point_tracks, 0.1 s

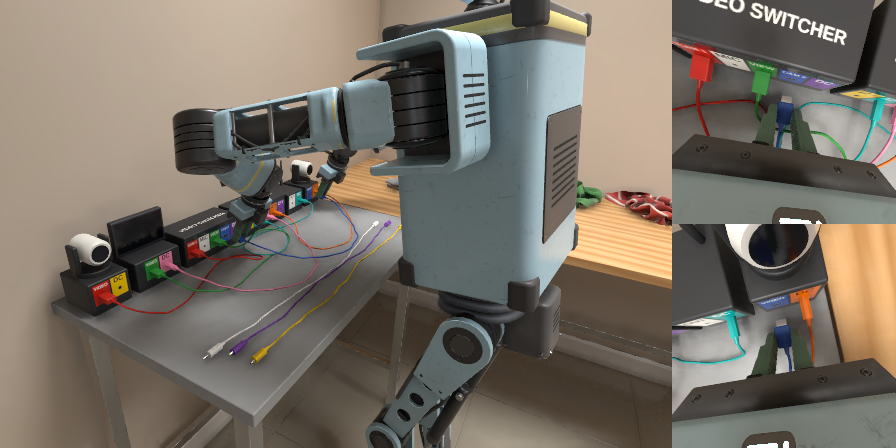R -51 -108 1430, -40 73 56, 52 -32 79, 20. L -258 30 1088, -40 74 54, 48 -33 81, 20. Base. Camera 1320, 4 -92 -39
0: (334.1, 164.9, 1.364)
1: (317.5, 193.9, 1.415)
2: (323.7, 191.0, 1.446)
10: (252.0, 199.9, 1.023)
11: (243.8, 231.8, 1.104)
12: (233.7, 237.0, 1.072)
base: (0.000, 0.000, 0.000)

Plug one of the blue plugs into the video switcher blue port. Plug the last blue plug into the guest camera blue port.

0: (333.4, 165.3, 1.367)
1: (318.1, 193.5, 1.425)
2: (321.2, 192.0, 1.441)
10: (250.9, 200.3, 1.026)
11: (240.3, 233.4, 1.099)
12: (235.1, 236.0, 1.082)
